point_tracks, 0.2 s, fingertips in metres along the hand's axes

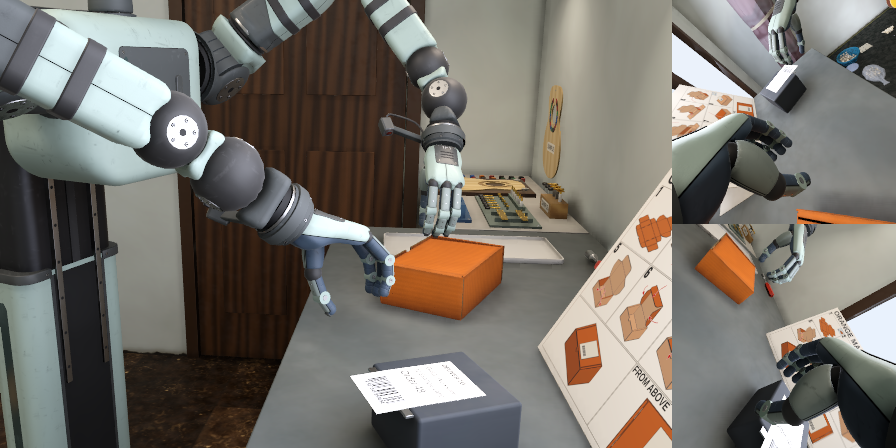R 17 78 712, 25 92 29, 84 -36 40, 43, tips 13 11 104, 18 67 105, 3 67 105, -11 68 102. L 133 0 941, -16 96 24, -7 -26 96, 35, tips 13 -16 104, 17 -63 105, 4 -64 105, -11 -64 102. Base. Camera 390, 1 -97 -25
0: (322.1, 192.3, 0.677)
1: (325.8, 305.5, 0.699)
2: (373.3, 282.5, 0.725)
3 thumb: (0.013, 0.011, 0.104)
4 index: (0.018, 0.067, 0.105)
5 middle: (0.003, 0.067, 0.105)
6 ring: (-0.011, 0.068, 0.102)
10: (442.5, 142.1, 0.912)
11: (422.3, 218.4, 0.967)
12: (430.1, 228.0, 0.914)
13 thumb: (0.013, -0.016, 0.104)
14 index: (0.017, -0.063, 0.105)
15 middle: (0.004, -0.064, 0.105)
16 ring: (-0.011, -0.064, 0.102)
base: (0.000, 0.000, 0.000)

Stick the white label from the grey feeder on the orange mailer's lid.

0: (299.0, 223.0, 0.628)
1: (322.0, 330.6, 0.673)
2: (362.7, 301.5, 0.690)
3 thumb: (0.013, 0.016, 0.104)
4 index: (0.018, 0.062, 0.105)
5 middle: (0.003, 0.062, 0.105)
6 ring: (-0.011, 0.063, 0.102)
10: (441.8, 141.9, 0.909)
11: (421.6, 218.4, 0.965)
12: (429.5, 228.1, 0.911)
13 thumb: (0.013, -0.015, 0.104)
